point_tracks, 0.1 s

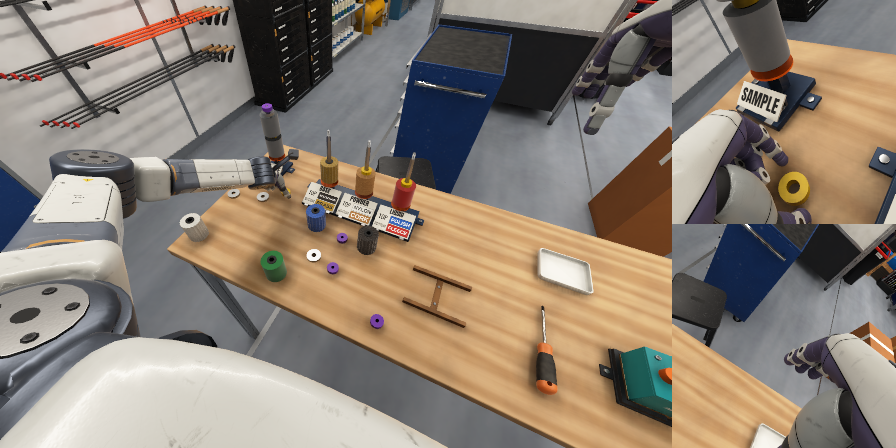R 361 -170 382, 0 63 78, 43 -70 57, 96, tips 15 -12 123, 21 106 124, 4 106 125, -13 107 122, -28 104 102. L -173 -116 898, 30 47 83, 48 68 -56, 28, tips 15 -17 125, 15 -76 125, 6 -44 74, -10 -40 66, -22 -39 59. Base. Head 25 51. Camera 644, 0 -63 -78
0: (669.1, -4.7, 0.289)
1: (592.7, 123.7, 0.349)
2: (583.6, 87.0, 0.415)
3: (0.015, -0.012, 0.123)
4: (0.021, 0.106, 0.124)
5: (0.004, 0.106, 0.125)
6: (-0.013, 0.107, 0.122)
7: (-0.028, 0.104, 0.102)
10: (264.7, 165.3, 0.799)
11: (286.1, 192.8, 0.885)
12: (280.7, 184.2, 0.912)
13: (0.015, -0.017, 0.125)
14: (0.015, -0.076, 0.125)
15: (0.006, -0.044, 0.074)
16: (-0.010, -0.040, 0.066)
17: (-0.022, -0.039, 0.059)
base: (0.000, 0.000, 0.000)
head: (0.441, 0.888)

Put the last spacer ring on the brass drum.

0: (669.6, -5.0, 0.288)
1: (592.9, 123.7, 0.349)
2: (583.8, 86.9, 0.415)
10: (265.7, 166.6, 0.803)
11: (286.9, 193.9, 0.889)
12: (281.5, 185.1, 0.916)
14: (0.015, -0.077, 0.126)
16: (-0.010, -0.041, 0.066)
